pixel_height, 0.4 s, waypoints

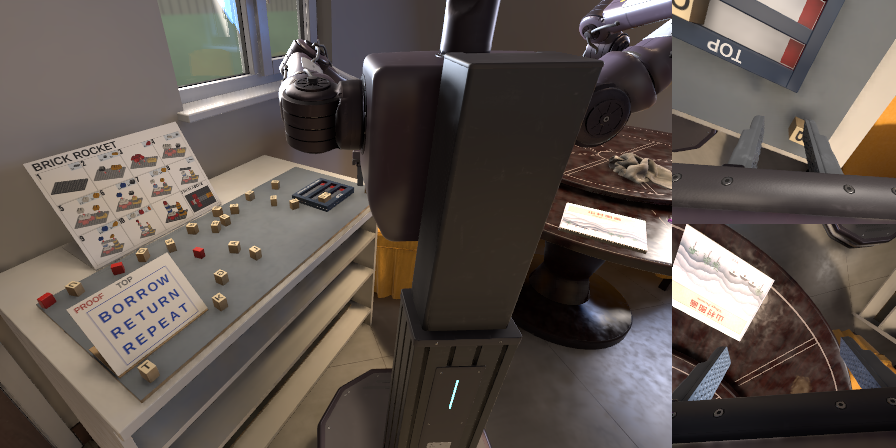R 644 304 923, 0 100 0, -100 0 -3, 110. L 83 512 1096, 0 100 0, 24 0 97, 38. Base. Camera 582, -1 53 85, 100 1 0

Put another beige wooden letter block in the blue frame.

R575133278500500500500 L369179058501541500500 B500500500
